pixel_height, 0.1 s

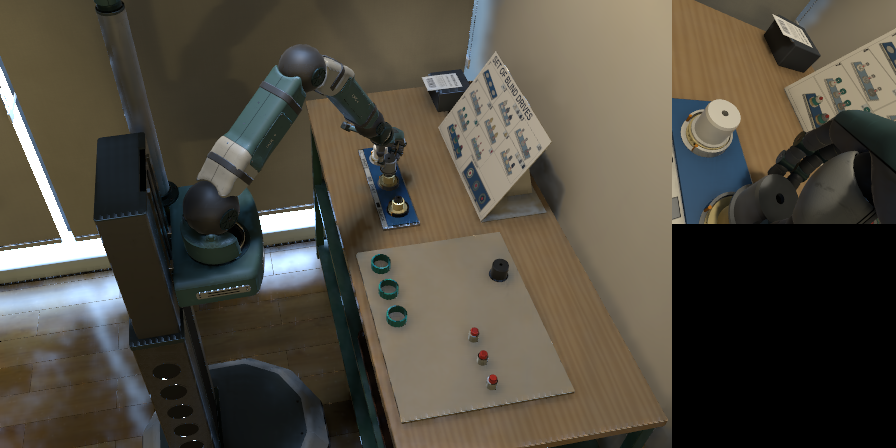R 134 1328 1520, 0 100 0, 66 0 75, 35, tips 16 20 124, 24 70 125, 6 69 125. Base. Camera 1434, -1 72 69, 100 1 0

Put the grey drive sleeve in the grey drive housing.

R388159104500500500486t501514497i499493498m500493498
